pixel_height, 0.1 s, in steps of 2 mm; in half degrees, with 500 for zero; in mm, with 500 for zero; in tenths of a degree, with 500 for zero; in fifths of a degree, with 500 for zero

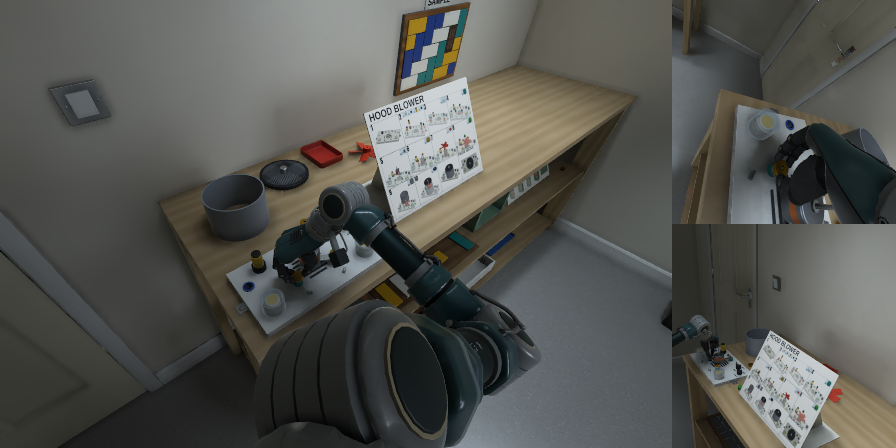R -82 561 439, 3 100 9, -100 4 -8, 13, tips 10 34 123, 25 61 125, 4 62 124, -10 41 58, -22 41 52. Base. Head -83 43. Camera 1489, 0 68 73, 100 0 0

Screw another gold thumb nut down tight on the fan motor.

R297274464501519501488t510533484i496484493m501481490r500501498l500500499 B500500500 E500500
